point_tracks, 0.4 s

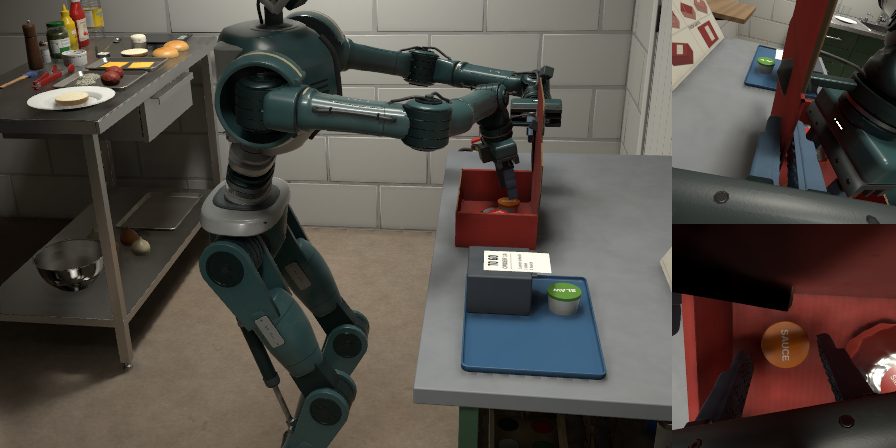R 376 -80 1838, 26 87 42, 10 41 -91, 58. L 428 -189 1808, -19 63 -76, -98 -4 21, 8. Base. Camera 757, -4 -91 -41
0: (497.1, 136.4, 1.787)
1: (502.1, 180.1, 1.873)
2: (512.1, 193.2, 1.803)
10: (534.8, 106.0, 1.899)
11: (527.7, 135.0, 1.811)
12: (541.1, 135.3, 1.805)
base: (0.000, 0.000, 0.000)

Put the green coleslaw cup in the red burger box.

0: (491.9, 112.6, 1.726)
1: (497.6, 158.6, 1.813)
2: (506.7, 172.3, 1.739)
10: (534.7, 107.0, 1.900)
11: (528.3, 136.3, 1.812)
12: (540.5, 136.6, 1.807)
